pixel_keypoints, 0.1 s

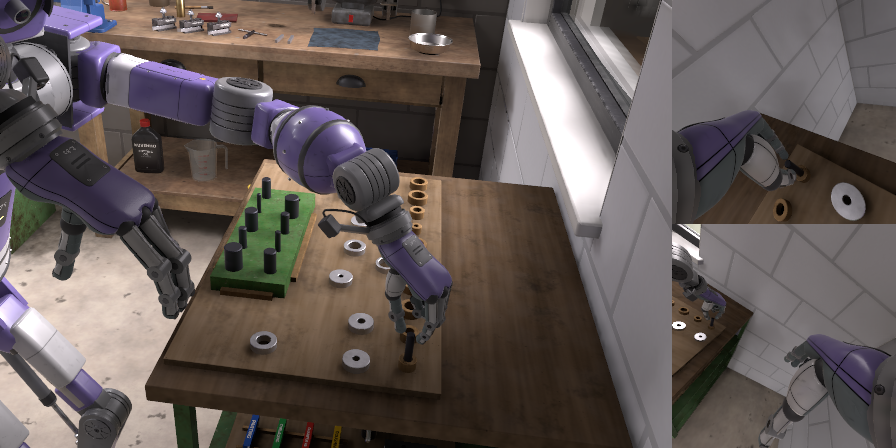R -194 50 611, -4 86 51, 97 15 -17, 96, tips 15 -12 123, 21 106 124, 4 106 125, -13 107 122. L 106 148 948, -4 86 51, -79 -34 51, 9, tips 15 -30 124, 15 -64 126, 6 -44 74, -10 -40 66. Base. Camera 690, 4 -86 -51

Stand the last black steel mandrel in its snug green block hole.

L582565509566665507580675511t500495500i501507500m500500500r500501499
